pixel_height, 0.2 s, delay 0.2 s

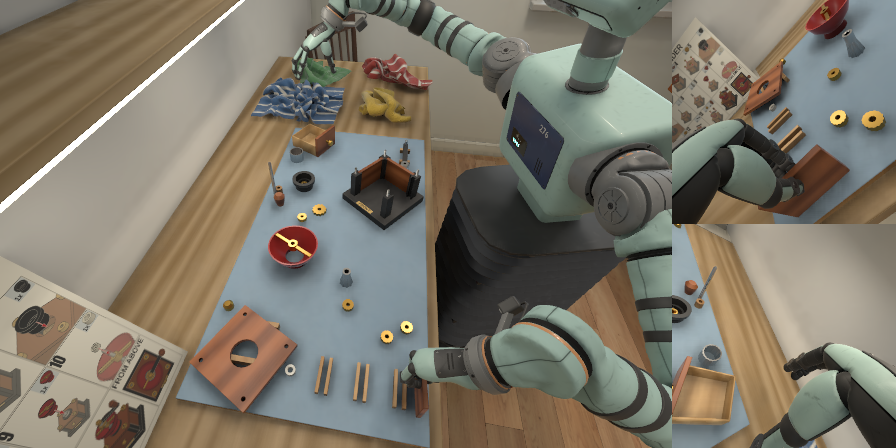R -53 392 874, 0 100 0, -94 0 -34, 81, tips 13 -10 103, 18 89 104, 3 90 105. L 133 524 147, 0 100 0, 100 0 -9, 3, tips 13 -31 104, 18 -46 106, 4 -47 105. Camera 594, 0 76 66, 100 0 0

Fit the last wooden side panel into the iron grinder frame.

R315072202 L424373083500500500497t502483493i499513495m500504498
